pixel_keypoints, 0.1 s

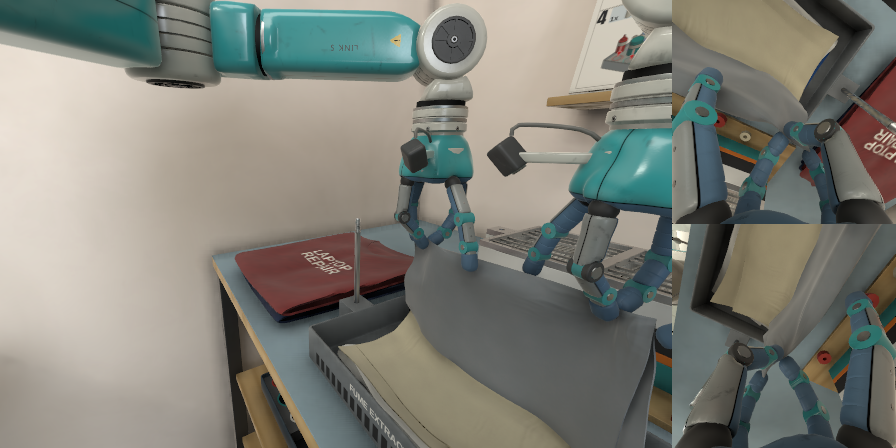R 211 60 232, 0 97 26, 97 -6 23, 0, tips 0 -10 121, 75 0 122, 0 3 118, -33 0 123. L 118 20 386, 0 97 25, -97 7 -24, 0, tips 0 9 121, 75 0 122, 0 -3 119, -36 0 123. Base. Head 39 15. Camera 271, 0 -97 -26

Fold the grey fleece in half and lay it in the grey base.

R818381498t500519487i500500500m500477481r500500500 L597381499t500481487i501500500m500523481r499500500 B500500500
